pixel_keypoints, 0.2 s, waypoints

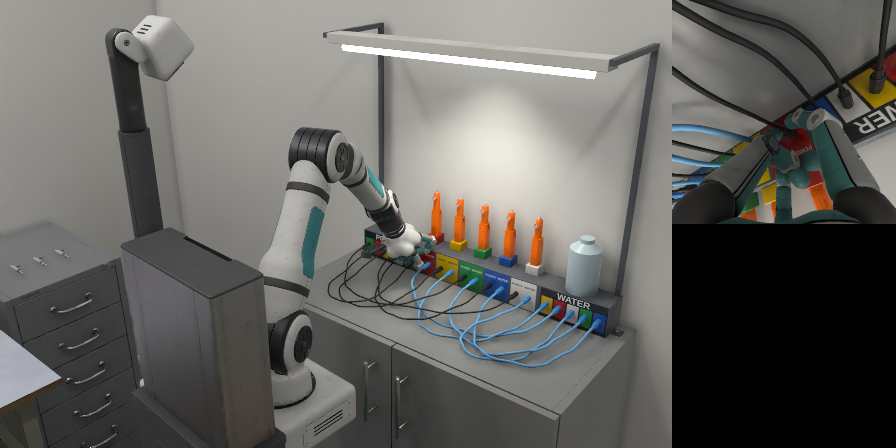R 210 107 1853, 39 61 69, 55 -76 35, 39, tips 0 28 100, 15 -5 146, 16 22 108, -16 22 108, -9 -3 143. Base. Camera 875, -3 -92 -39

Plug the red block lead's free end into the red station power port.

R561518500570569500581544500t500500499i500500499m500500501r500500500l488497507 B500500500
